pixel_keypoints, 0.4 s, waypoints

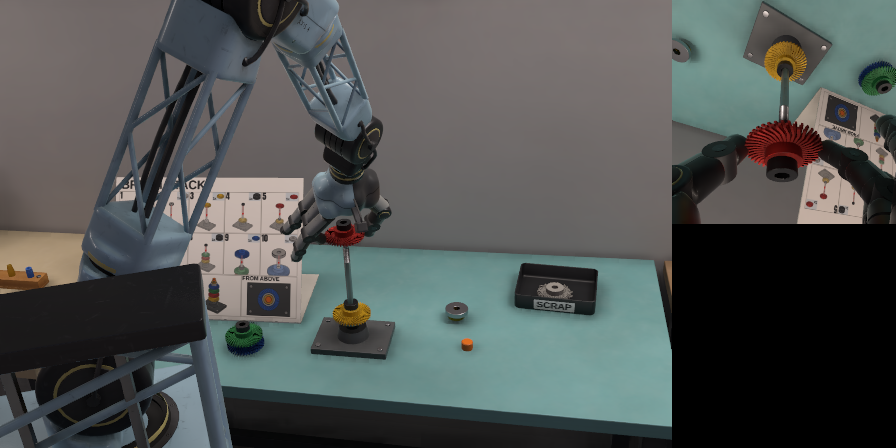R 15 14 1523, -2 58 81, -98 16 -14, 66, tips 0 -46 176, 30 95 176, 0 43 178, -30 103 174. Camera 975, -8 -88 -47

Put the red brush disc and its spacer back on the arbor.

R510459503527512502490522504t500516497i500500500m500477495r500506496
